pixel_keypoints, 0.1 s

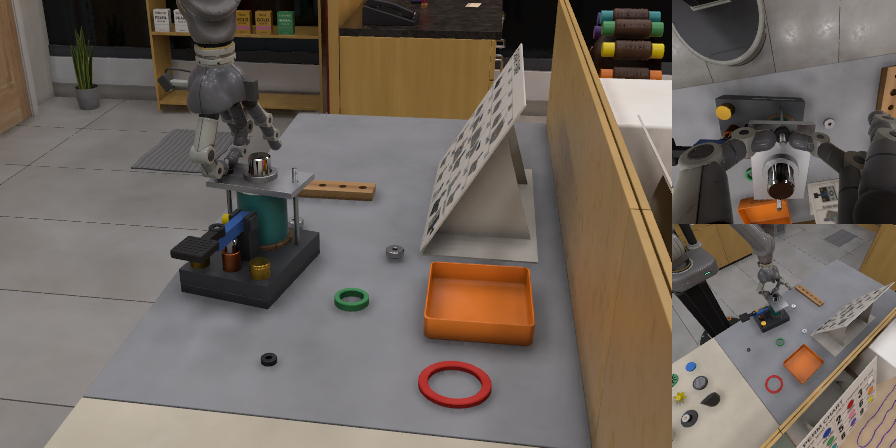R -174 -90 1307, 4 88 46, 38 -44 81, 15, tips 0 -22 158, 30 113 167, 0 16 159, -30 113 166. Base. Camera 625, -2 -91 -42

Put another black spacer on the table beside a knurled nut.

R384306499388417504395409495t500504499i500495503m500495498r500493504 B500500500
